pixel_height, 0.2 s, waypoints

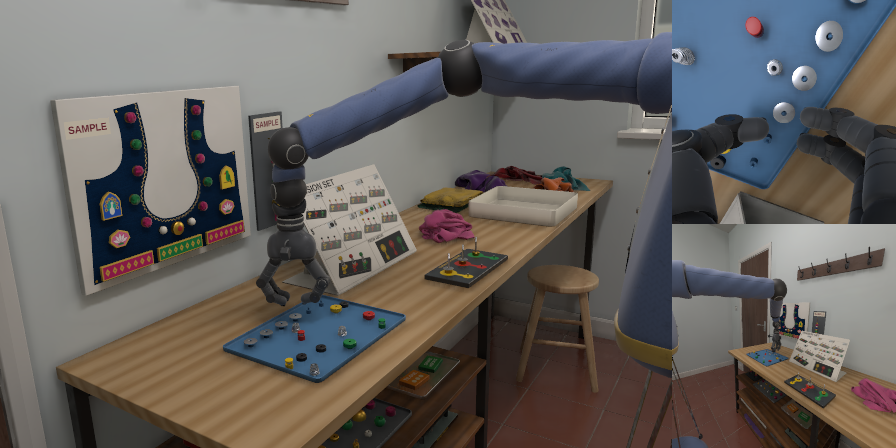R -115 531 1278, -1 100 0, -98 -1 18, 29, tips 0 -27 158, 15 25 160, -15 25 160. Camera 581, -1 26 96, 100 4 0

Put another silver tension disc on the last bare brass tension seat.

R295310028500500500501t500500500i500500500m500500500
